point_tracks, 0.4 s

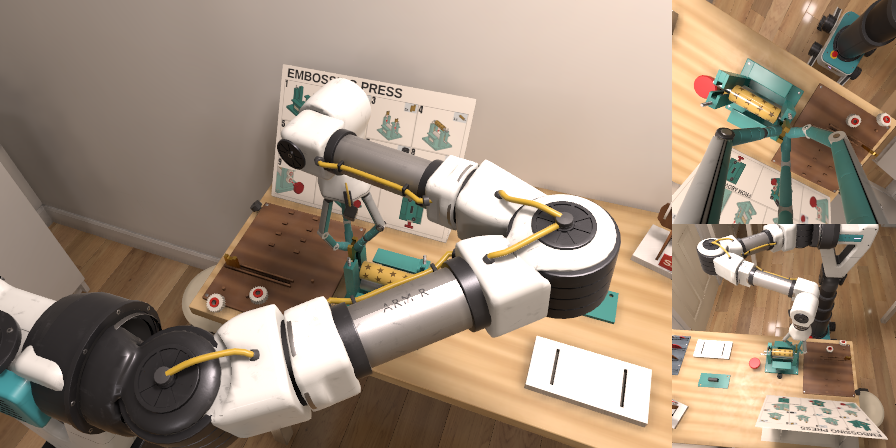R 29 37 1008, 10 66 75, -91 -24 33, 2, tips 0 -9 198, 3 6 197, -4 6 197. Base. Camera 936, -9 -66 -75
0: (345.5, 196.9, 0.919)
1: (356.8, 245.3, 1.005)
2: (345.3, 242.1, 1.012)
3: (0.000, -0.009, 0.198)
4: (0.003, 0.006, 0.197)
5: (-0.004, 0.006, 0.197)
base: (0.000, 0.000, 0.000)

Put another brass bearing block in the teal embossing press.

0: (346.3, 201.6, 0.927)
1: (367.9, 252.0, 1.006)
2: (335.7, 243.2, 1.027)
3: (0.000, 0.020, 0.185)
4: (-0.028, -0.016, 0.178)
5: (0.027, -0.015, 0.178)
